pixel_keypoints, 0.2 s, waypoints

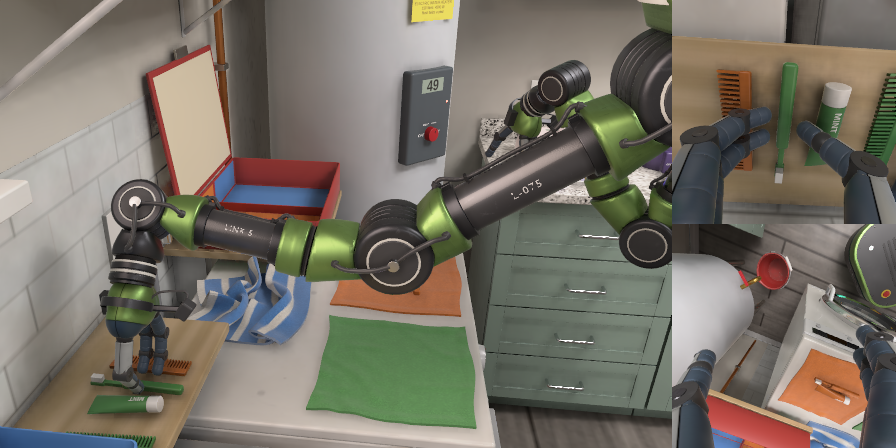R 384 -129 1316, -17 83 53, 31 56 -77, 126, tips 0 -75 146, 12 74 147, -12 74 147. L -275 214 839, -1 90 43, -15 42 -89, 24, tips 0 21 145, 12 -20 146, -12 -20 146. Base. Camera 628, 1 -91 -42

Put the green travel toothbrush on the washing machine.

R687339500i500500500m500500500 L297618502301741499315709504t500500500i500500500m500499500 B500500500
